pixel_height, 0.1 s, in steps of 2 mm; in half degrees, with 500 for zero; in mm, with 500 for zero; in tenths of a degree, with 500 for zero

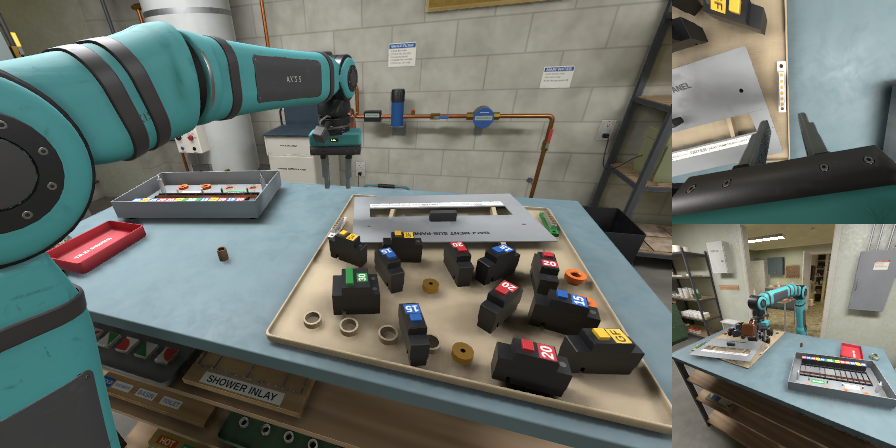R -12 269 680, -1 100 0, -99 -1 11, 39. Base. Camera 1268, -3 49 87, 100 6 0

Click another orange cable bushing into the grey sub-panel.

R362186500500500499500 B500500500
